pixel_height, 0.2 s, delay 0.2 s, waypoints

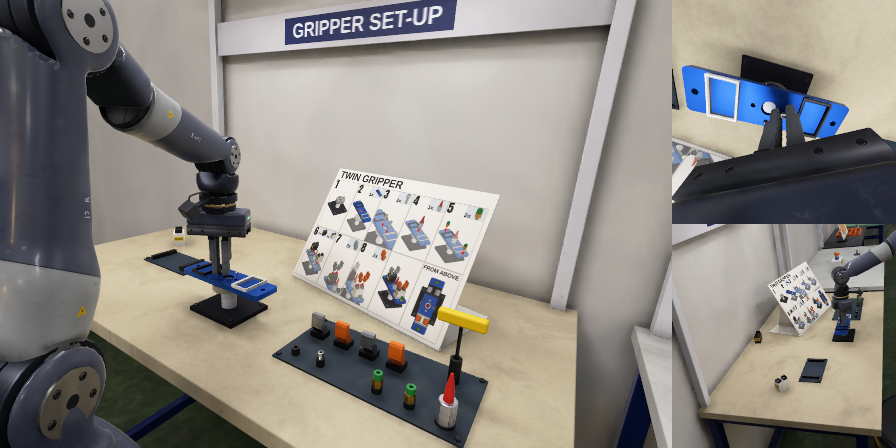R -216 287 692, 0 100 0, -100 0 2, 8. Base. Camera 373, 1 26 97, 100 -5 0

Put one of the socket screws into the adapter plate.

R220268084500499500505 B500500500
